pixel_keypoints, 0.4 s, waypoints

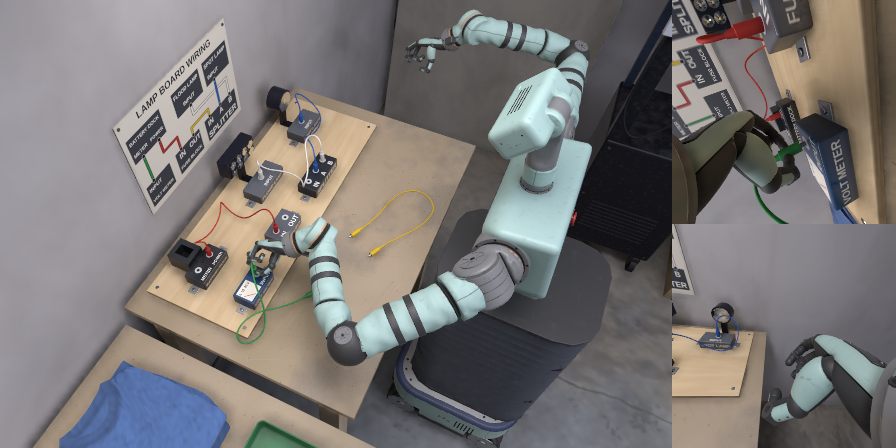R 229 -459 1591, -44 77 47, -63 -63 45, 24, tips 13 14 90, 14 64 91, 5 37 62. L -210 117 1349, -59 80 5, 73 57 -38, 2, tips 15 -27 90, 16 -46 91, 6 -38 50. Base. Camera 2120, 0 -58 -82

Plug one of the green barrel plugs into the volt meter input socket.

R598209500581270502572261499t500500500i500500500m500500500 L443511503417572504413567502t505474484i506523477m500500502 B500500500
